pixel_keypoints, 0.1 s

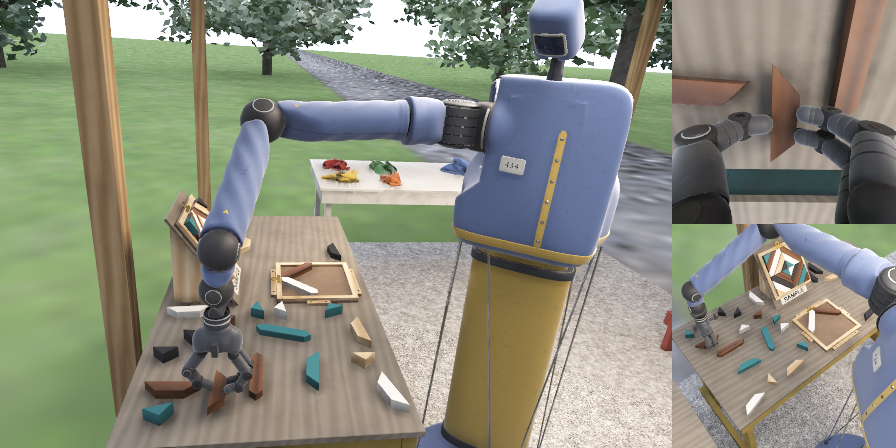R -278 390 1128, -6 94 35, 99 3 10, 26, tips 0 -25 158, 15 24 160, -15 24 160. Base. Camera 1659, 6 -93 -35

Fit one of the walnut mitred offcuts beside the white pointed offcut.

R386657511381720513394721509t500503498i500497499m500498499 B500500500
